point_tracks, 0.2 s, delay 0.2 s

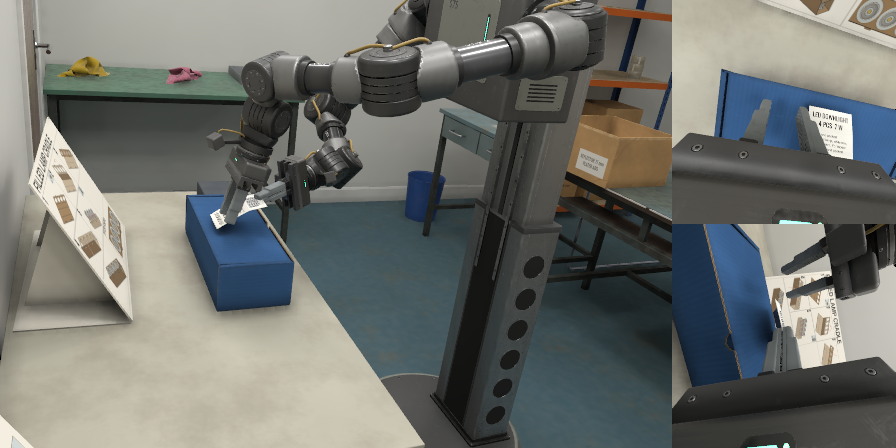R -160 -56 1355, -69 38 -62, -8 -89 -45, 0. L -210 -21 1241, -39 89 24, -36 -39 85, 34. Base. Camera 633, 11 -92 -38
0: (300.9, 178.1, 1.429)
1: (260.9, 201.2, 1.359)
2: (259.6, 192.6, 1.350)
10: (249.7, 156.1, 1.211)
11: (224.7, 206.9, 1.264)
12: (230.7, 217.4, 1.218)
base: (0.000, 0.000, 0.000)

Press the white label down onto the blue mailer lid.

0: (297.3, 187.0, 1.431)
1: (257.2, 210.5, 1.361)
2: (255.9, 202.1, 1.352)
10: (242.5, 153.3, 1.258)
11: (218.7, 202.4, 1.311)
12: (224.1, 212.4, 1.265)
